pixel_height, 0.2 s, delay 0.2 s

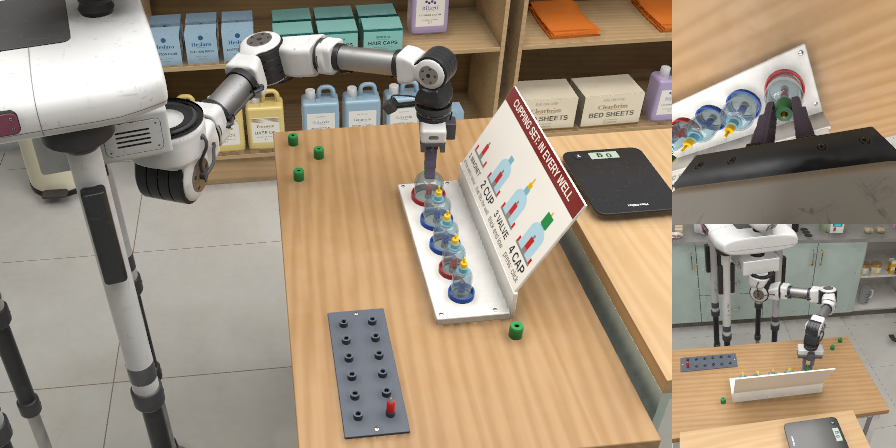R 174 903 1347, 1 100 0, 5 0 100, 22. Base. Camera 991, -1 61 79, 100 2 0

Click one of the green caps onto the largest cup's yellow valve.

R429163099500500500478
